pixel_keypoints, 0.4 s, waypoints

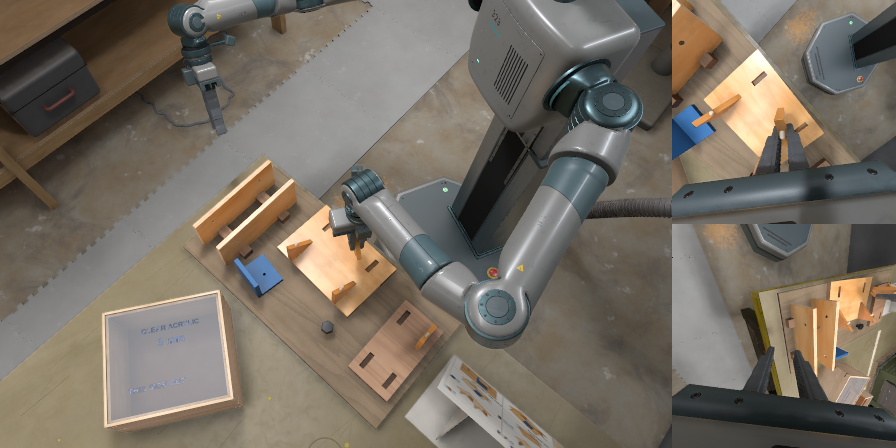R -299 -248 1289, 13 81 58, 43 48 -76, 36. L 49 47 1233, -2 43 90, 97 -21 12, 11. Base. Camera 1254, 2 -43 -90

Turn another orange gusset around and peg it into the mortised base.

R369285500 L507473527508509522501503527 B500500500
